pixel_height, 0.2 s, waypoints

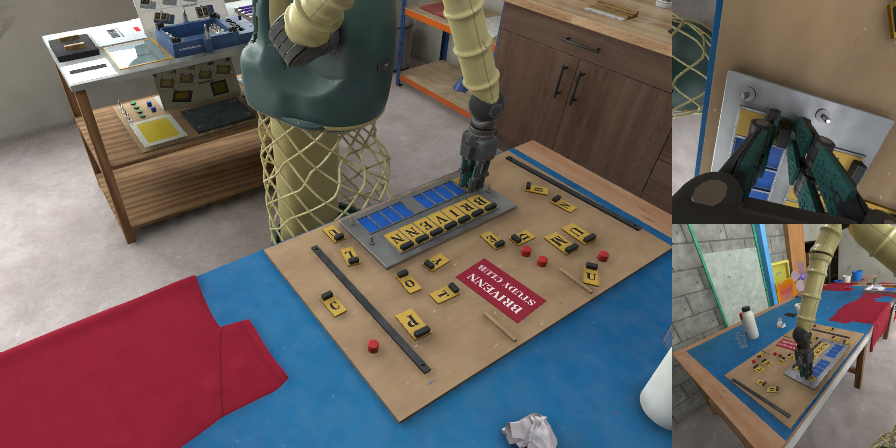R 367 801 1151, 0 100 0, 54 0 -84, 21. Base. Camera 845, 0 64 77, 100 0 0

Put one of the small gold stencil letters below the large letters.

R471177058499500500501 B500500499
